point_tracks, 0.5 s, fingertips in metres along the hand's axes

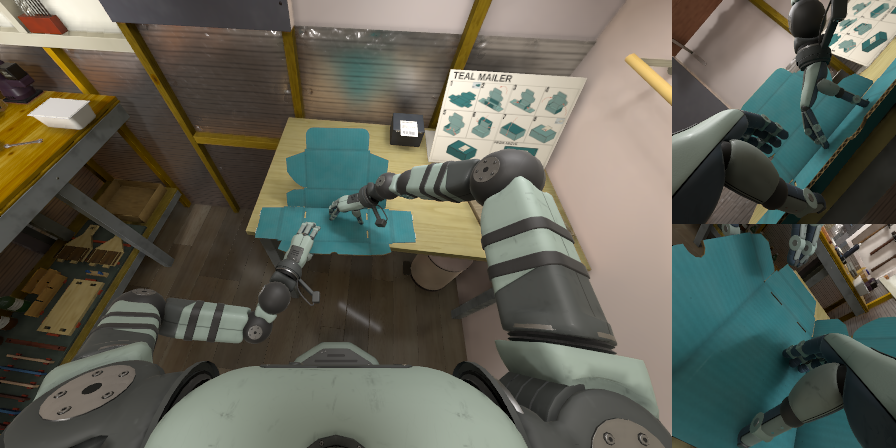R 33 -15 778, -4 51 86, -98 -18 6, 81, tips 13 -10 104, 18 87 105, 2 86 106, -11 88 102. L -64 48 690, 23 -17 96, -23 95 22, 67, tips 14 2 104, 18 -77 105, 3 -78 105, -10 -78 102. Base. Head 0 58. Camera 1523, 0 -53 -85
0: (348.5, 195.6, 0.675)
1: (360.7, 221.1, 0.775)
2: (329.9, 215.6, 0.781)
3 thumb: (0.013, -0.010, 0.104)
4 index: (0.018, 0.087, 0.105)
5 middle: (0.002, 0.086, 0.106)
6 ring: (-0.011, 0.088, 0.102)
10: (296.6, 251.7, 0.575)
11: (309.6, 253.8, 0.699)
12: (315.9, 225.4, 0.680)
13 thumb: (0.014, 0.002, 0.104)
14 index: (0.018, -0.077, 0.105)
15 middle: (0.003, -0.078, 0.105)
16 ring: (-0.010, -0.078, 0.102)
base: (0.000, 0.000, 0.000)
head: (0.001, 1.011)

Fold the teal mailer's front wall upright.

0: (348.5, 199.3, 0.689)
1: (361.2, 224.3, 0.787)
2: (330.9, 219.2, 0.795)
3 thumb: (0.013, -0.007, 0.105)
5 middle: (0.002, 0.093, 0.105)
6 ring: (-0.010, 0.088, 0.102)
10: (295.4, 230.7, 0.571)
11: (307.8, 232.8, 0.695)
12: (311.2, 208.5, 0.678)
13 thumb: (0.011, -0.006, 0.104)
14 index: (0.018, -0.076, 0.105)
16 ring: (-0.011, -0.078, 0.102)
